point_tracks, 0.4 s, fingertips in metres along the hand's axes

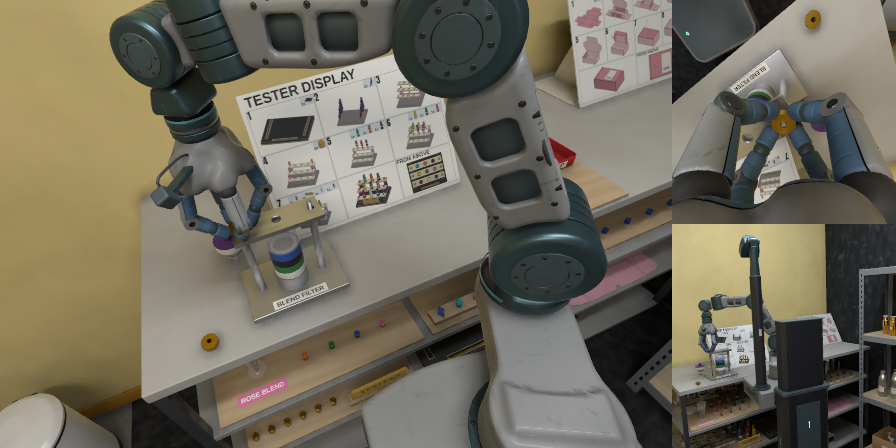R -152 0 561, 10 71 70, -54 -55 64, 22, tips 0 -20 156, 19 0 156, 0 21 156, -22 0 157. Base. Camera 553, -11 -71 -69
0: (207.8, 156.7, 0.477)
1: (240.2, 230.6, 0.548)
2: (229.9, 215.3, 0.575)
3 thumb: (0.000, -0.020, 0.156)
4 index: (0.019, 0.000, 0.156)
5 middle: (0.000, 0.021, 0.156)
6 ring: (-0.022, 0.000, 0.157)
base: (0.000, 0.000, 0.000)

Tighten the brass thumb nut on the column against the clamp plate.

0: (209.5, 155.3, 0.477)
1: (235.1, 228.1, 0.551)
2: (237.7, 215.6, 0.571)
3 thumb: (0.000, -0.012, 0.152)
4 index: (0.004, 0.000, 0.149)
5 middle: (0.000, 0.006, 0.149)
6 ring: (-0.005, 0.000, 0.149)
